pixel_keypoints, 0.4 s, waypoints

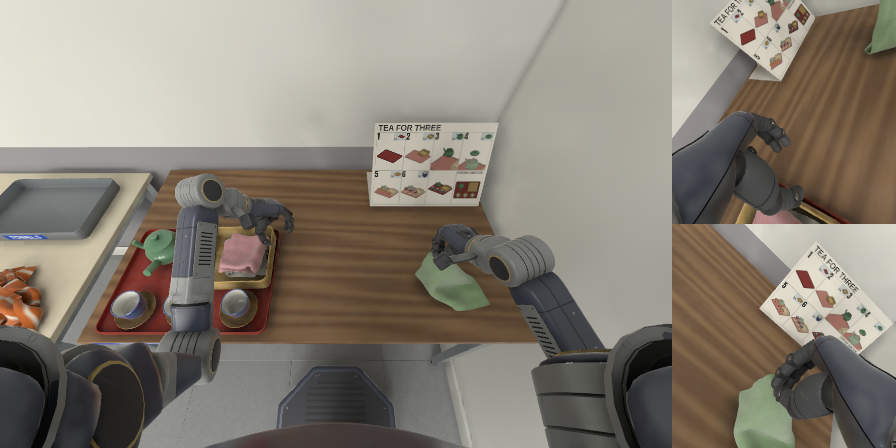R 260 79 632, 0 55 83, -11 -83 55, 0, tips 16 44 122, 23 51 123, 5 57 124, -10 43 56, -22 42 51. L -157 29 680, 8 70 71, -67 56 -48, 51, tips 15 -14 124, 24 -80 125, 6 -80 125, -10 -40 66, -21 -39 60. Base. Head 0 54. Camera 765, 0 -58 -81

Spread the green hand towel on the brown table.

R605511507590555502588544503t503520490i498493497m500487494r500500501l501499500 L427464496433529490453501498t500501500i500499500m500499500r500500500l501499499 B500500500
